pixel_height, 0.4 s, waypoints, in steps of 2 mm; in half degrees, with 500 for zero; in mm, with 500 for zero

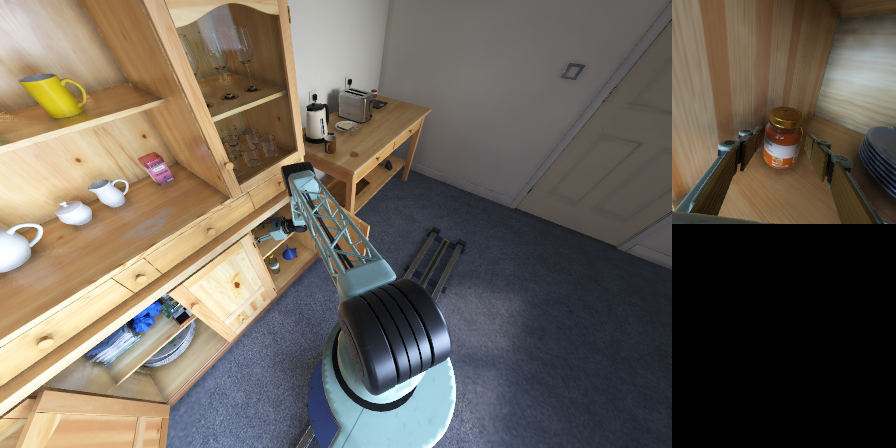R -526 1085 881, -94 34 2, 2 0 100, 82. Camera 1584, 0 74 67, 100 0 0

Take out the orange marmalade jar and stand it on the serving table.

R249234248500496500500
